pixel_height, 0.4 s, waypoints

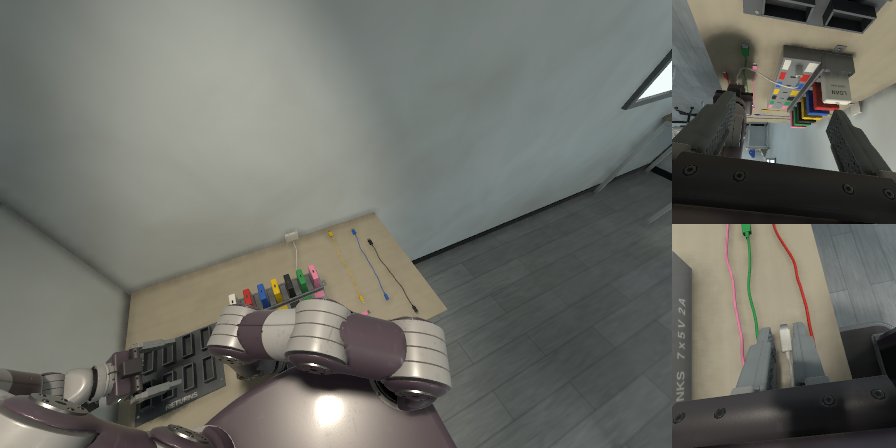R -84 896 216, 65 71 27, 38 0 -93, 21. L -424 719 153, 55 73 40, -47 -13 88, 94. Base. Camera 911, 0 75 66, 100 0 0

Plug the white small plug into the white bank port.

R309354007500500501479 L169363194 B500500500
